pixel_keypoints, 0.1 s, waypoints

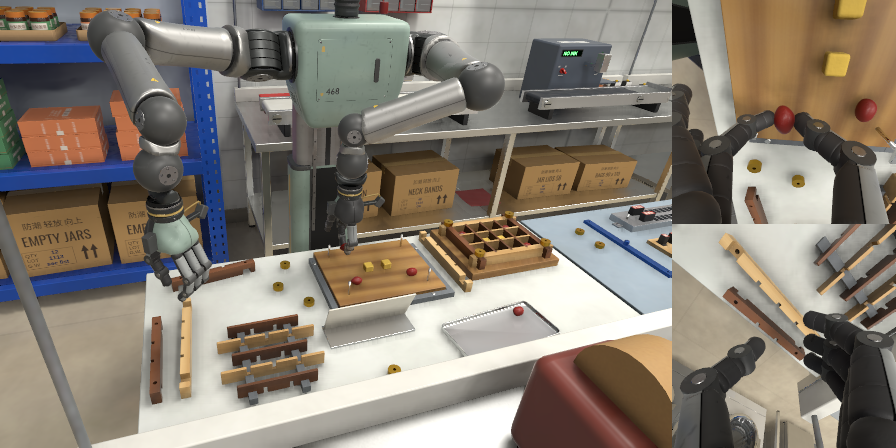R -299 111 857, -4 86 50, 92 22 -31, 36, tips 0 -27 145, 23 26 147, 0 26 147, -23 26 147. L 25 54 1171, -5 84 53, 29 52 -80, 16, tips 0 18 145, 23 -87 141, 0 -16 147, -23 -87 141. Base. Camera 713, 4 -86 -50

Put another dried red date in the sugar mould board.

R333505500331581499353592501t500500500i500500500m500500500r500500500 L511473504509536509506529499t500496499i500500500m500506498r500500500 B500501500
